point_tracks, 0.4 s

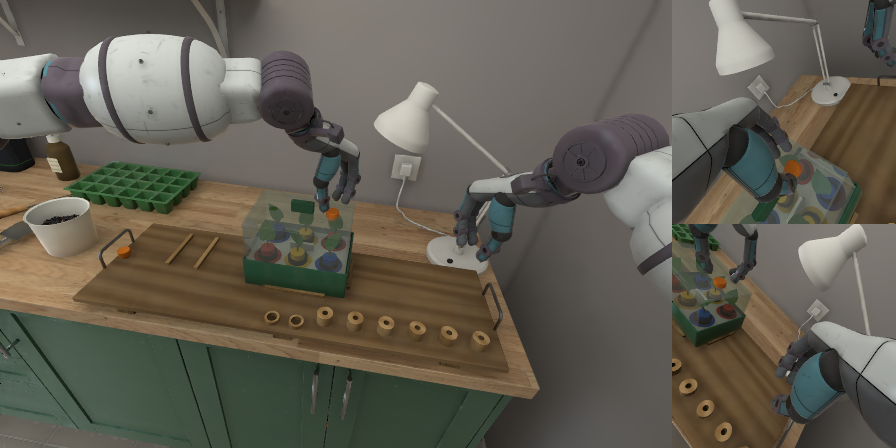R 256 37 592, -8 83 56, -22 -56 80, 25, tips 21 35 153, 34 81 155, 9 81 155. L -5 -53 672, -8 82 56, -61 41 -68, 35, tips 21 -30 153, 33 -86 155, 9 -85 154. Base. Camera 1488, 8 -82 -56
0: (498.4, 184.5, 0.525)
1: (481.9, 250.9, 0.574)
2: (468.0, 235.7, 0.610)
3: (0.021, 0.035, 0.153)
4: (0.034, 0.081, 0.155)
5: (0.009, 0.081, 0.155)
10: (337.4, 142.0, 0.604)
11: (324.2, 202.4, 0.653)
12: (340.4, 193.1, 0.690)
13: (0.021, -0.030, 0.153)
14: (0.033, -0.086, 0.155)
15: (0.009, -0.085, 0.154)
base: (0.000, 0.000, 0.000)

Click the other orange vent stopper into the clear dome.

0: (498.4, 184.5, 0.525)
1: (481.9, 250.8, 0.574)
2: (468.0, 235.7, 0.610)
10: (337.6, 138.3, 0.600)
11: (324.2, 199.4, 0.649)
12: (340.5, 190.3, 0.686)
14: (0.033, -0.085, 0.155)
